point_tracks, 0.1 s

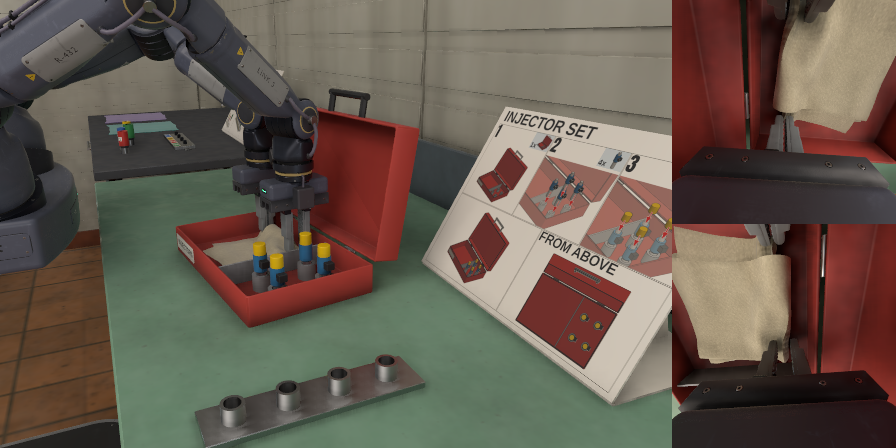R -71 36 971, 1 95 33, 86 -17 48, 18. L -138 1 1074, 1 95 33, -85 18 -50, 3. Base. Camera 382, -1 -94 -33
0: (292.9, 177.7, 0.932)
1: (285.7, 245.0, 0.962)
2: (304.6, 241.0, 0.980)
10: (262.2, 163.9, 1.035)
11: (259.9, 224.4, 1.069)
12: (270.4, 222.4, 1.080)
base: (0.000, 0.000, 0.000)

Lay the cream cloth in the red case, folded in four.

0: (292.6, 177.0, 0.931)
1: (283.9, 244.7, 0.959)
2: (305.7, 240.0, 0.980)
10: (262.2, 162.9, 1.034)
11: (255.8, 224.3, 1.063)
12: (274.6, 220.7, 1.083)
